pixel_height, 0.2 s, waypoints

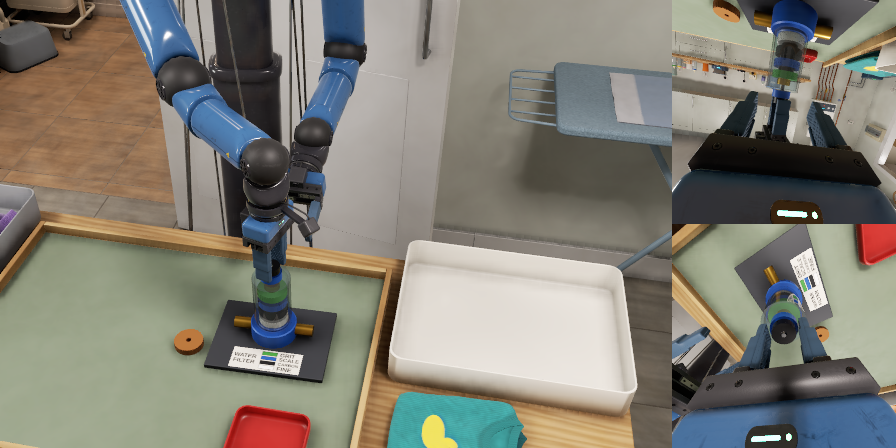R -102 939 1022, 0 100 0, -43 0 -90, 41. L -78 948 1132, -20 34 -92, 98 1 -21, 70. Base. Camera 1134, 1 64 77, 100 -1 0

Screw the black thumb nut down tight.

R270265195500477500500 L287228186 B500500500
